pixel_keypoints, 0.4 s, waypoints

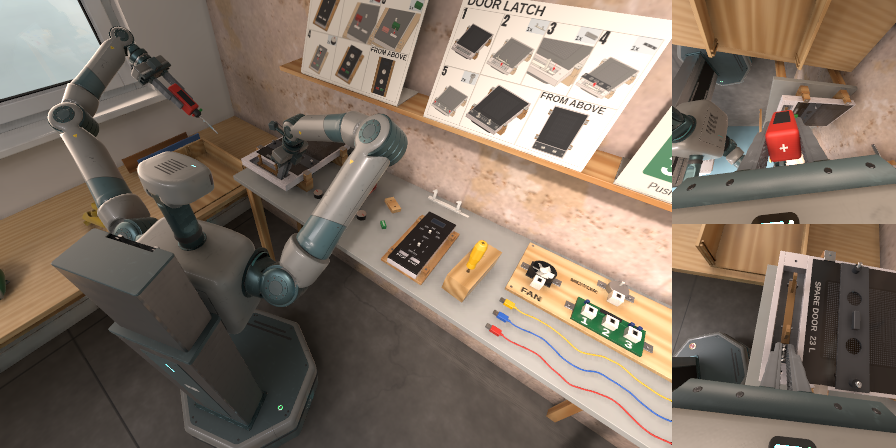R -204 -189 1175, -32 42 85, 65 -55 53, 9. L -567 -458 1153, 66 67 35, 35 -68 64, 42. Base. Camera 1654, 0 -69 -72

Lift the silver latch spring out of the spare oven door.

R456379481448410485451408480 L321277499353312496344321502 B500500500
